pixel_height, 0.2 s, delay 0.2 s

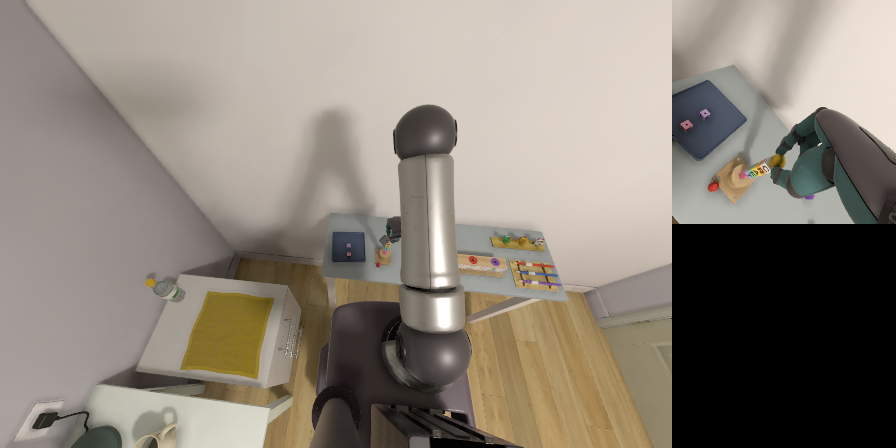R 210 809 435, 0 100 0, -22 0 98, 5, tips 14 32 124, 18 60 126, 6 45 63, -10 41 57, -22 41 52. Base. Head 5 59. Camera 997, 0 85 52, 100 0 0

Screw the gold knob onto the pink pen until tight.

R390236189501596499495t507520493i501481492m500500500r500502499l500500499
